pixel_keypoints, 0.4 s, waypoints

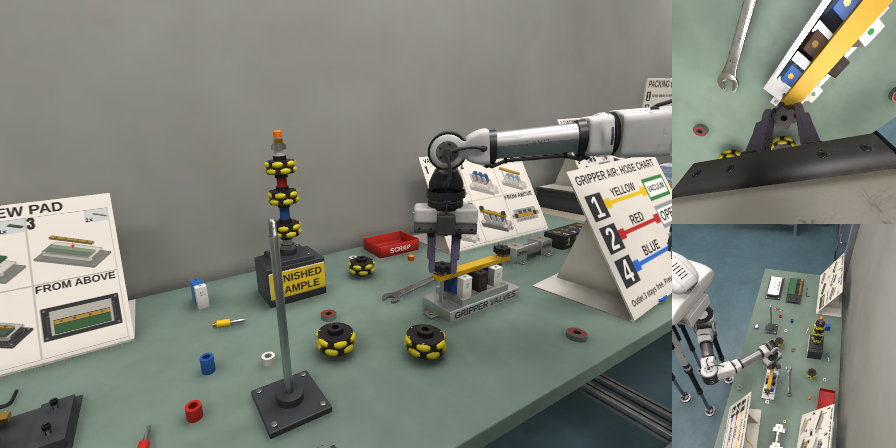R 209 82 713, 4 96 28, 98 2 -22, 30. Base. Camera 1238, -5 -96 -28

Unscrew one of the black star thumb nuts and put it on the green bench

R607472500602563484608559516 B500500500
